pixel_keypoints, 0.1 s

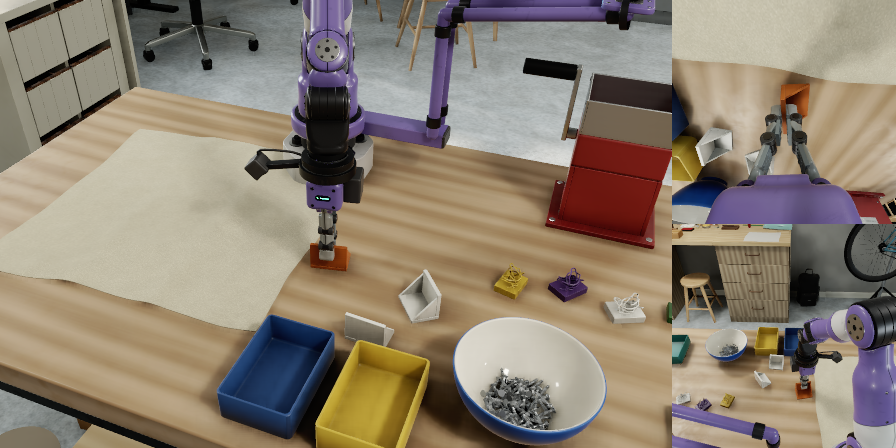R -11 31 859, 0 81 58, 17 -57 80, 4. Camera 567, 0 -81 -59

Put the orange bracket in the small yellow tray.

R491408494489532496493519492
